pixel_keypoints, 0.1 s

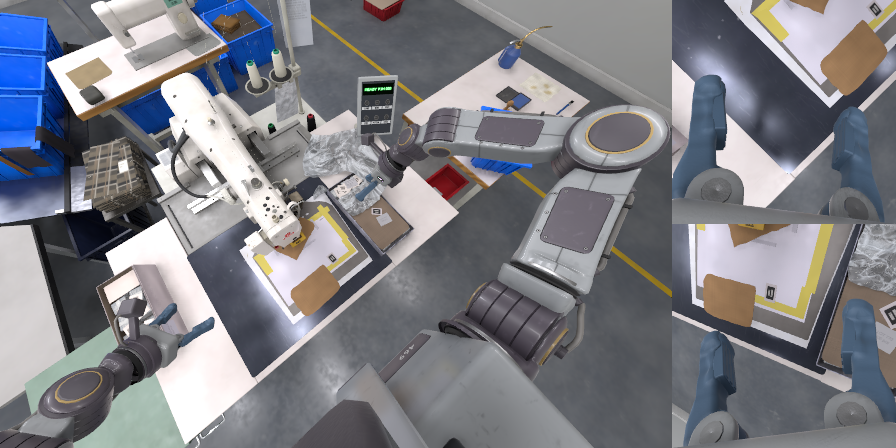R 82 -102 615, -50 40 77, 39 -69 61, 72. L -298 190 456, 16 -21 96, 95 29 -9, 72. Base. Camera 1646, 0 -36 -93

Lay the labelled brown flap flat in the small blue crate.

R559403500 L292710500 B478554502
